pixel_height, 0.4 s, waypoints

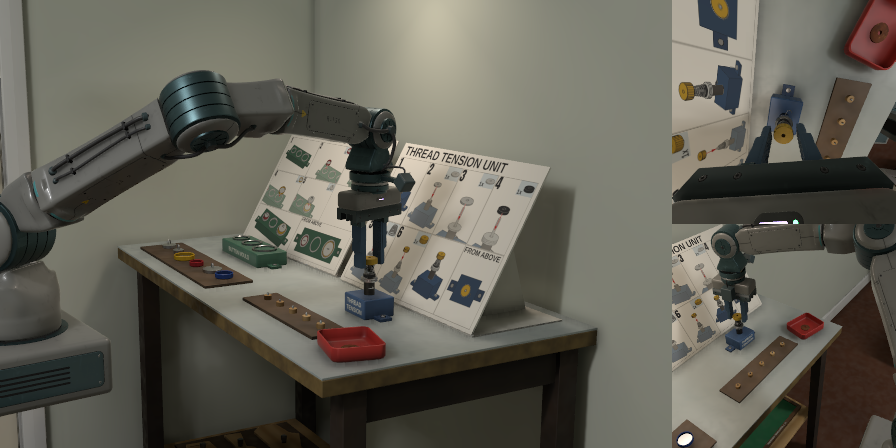R 58 371 1620, 0 100 2, -72 1 -69, 35. Camera 469, 0 19 98, 100 0 0

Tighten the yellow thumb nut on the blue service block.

R368257098500395498500
